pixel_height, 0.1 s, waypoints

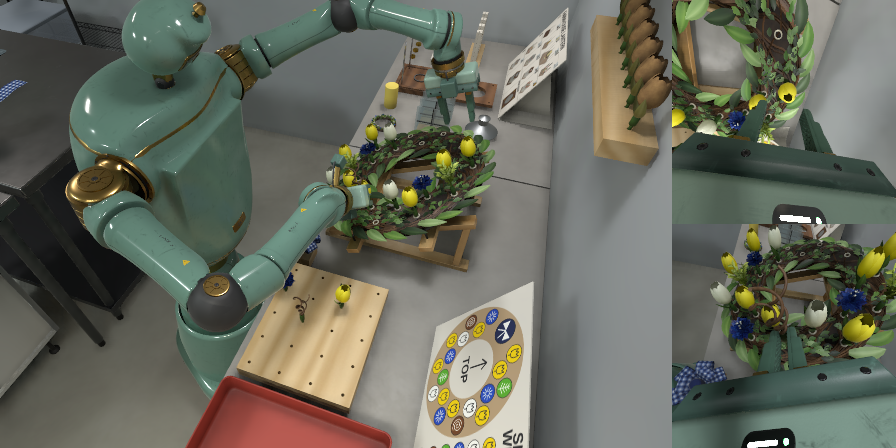R 50 758 771, 41 57 71, 89 -40 -19, 11. L 282 625 894, 33 94 -10, 89 -35 -31, 47. Base. Camera 971, -1 75 67, 100 1 0

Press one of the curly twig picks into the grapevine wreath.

R365203185500500500496 L458116346 B500500500
